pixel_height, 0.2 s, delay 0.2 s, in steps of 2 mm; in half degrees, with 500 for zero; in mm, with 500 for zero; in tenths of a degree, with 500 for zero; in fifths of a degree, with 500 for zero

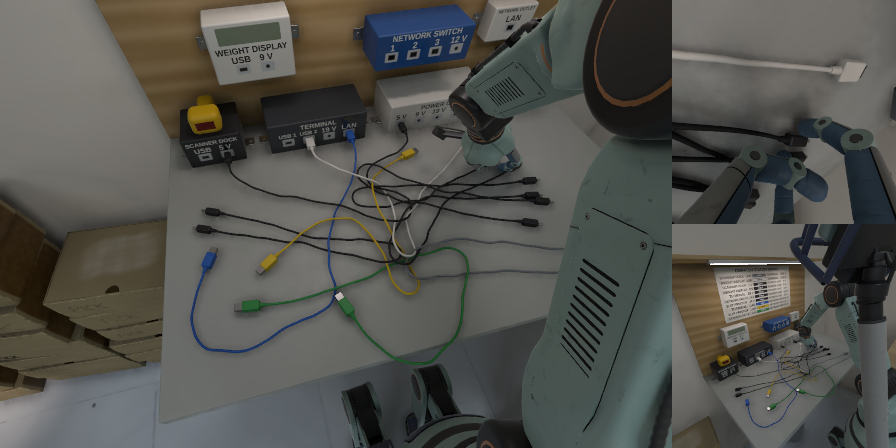R 330 509 500, 44 85 28, 72 -52 45, 36, tips 0 28 103, 22 13 146, -21 12 147. Base. Head -15 56. Camera 1371, 0 83 56, 100 0 0

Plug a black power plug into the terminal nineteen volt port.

R489162431500500500501t500500499i500500500m500500500 B500500500
